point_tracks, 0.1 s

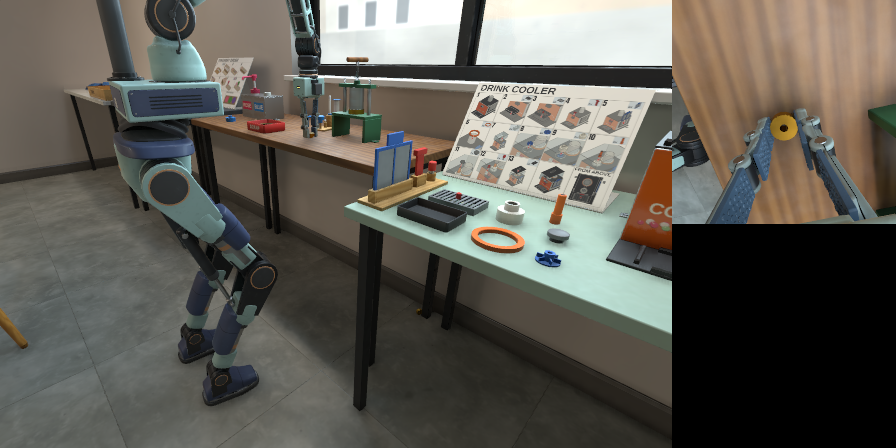R -94 -340 1265, 0 90 43, 70 -30 65, 27. Base. Camera 1036, 0 -91 -42
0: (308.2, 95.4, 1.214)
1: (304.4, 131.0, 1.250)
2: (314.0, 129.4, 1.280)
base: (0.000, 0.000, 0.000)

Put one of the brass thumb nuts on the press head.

0: (308.7, 85.0, 1.201)
1: (307.7, 121.0, 1.244)
2: (311.7, 120.2, 1.260)
